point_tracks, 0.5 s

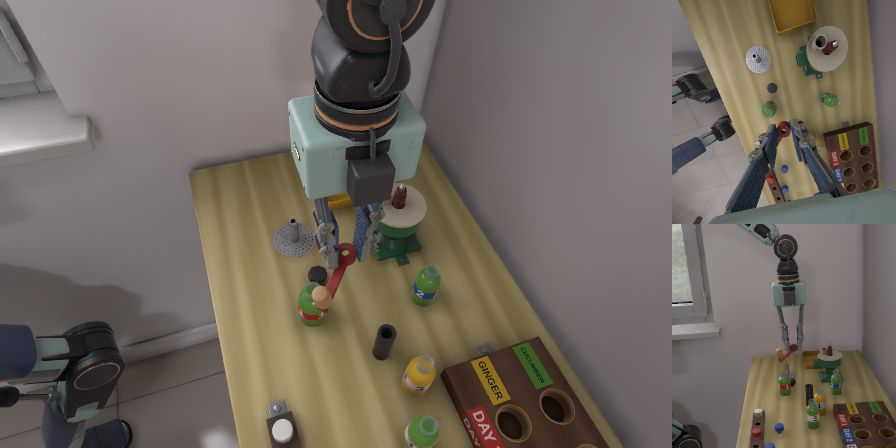R 11 24 481, -2 61 79, 96 -22 20, 23. Camera 571, 4 -61 -79
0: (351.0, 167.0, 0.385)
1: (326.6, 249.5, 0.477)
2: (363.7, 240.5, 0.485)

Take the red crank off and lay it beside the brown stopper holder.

0: (307.0, 281.4, 0.419)
1: (299.8, 336.1, 0.512)
2: (317.5, 331.3, 0.516)
